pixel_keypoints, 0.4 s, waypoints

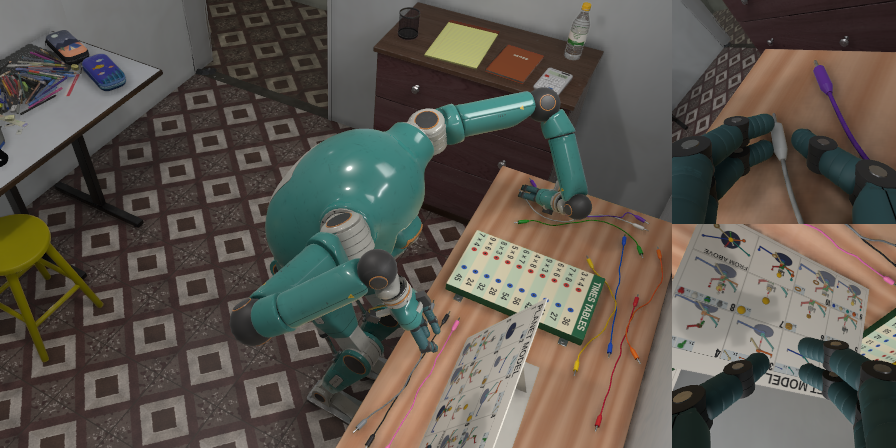R 190 228 1328, 50 63 60, -1 -68 73, 22, tips 0 -20 145, 12 19 147, -12 19 147. L 598 -91 2054, -31 -19 93, 88 31 35, 13, tips 0 15 145, 12 -15 147, -12 -15 147. Base. Camera 2193, 0 -69 -72

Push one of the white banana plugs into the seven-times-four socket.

R567618500t500500500i500500500m500500500 L714464500693457500687453501t500497500i500505500m500505500
